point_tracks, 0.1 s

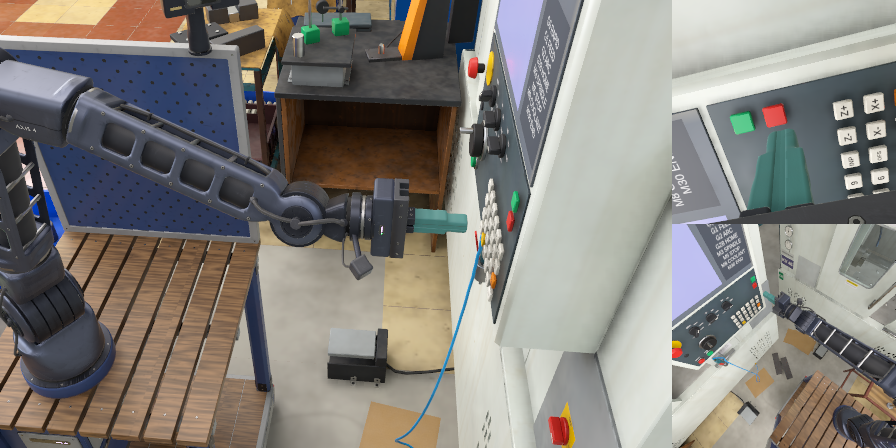R 172 -1 874, 100 6 -7, 0 74 68, 0. Camera 2042, 0 -74 -67
0: (372.0, 216.9, 0.882)
1: (458.2, 216.8, 0.867)
2: (456.3, 227.3, 0.880)

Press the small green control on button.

0: (372.0, 215.4, 0.880)
1: (458.5, 215.2, 0.865)
2: (456.6, 225.8, 0.878)
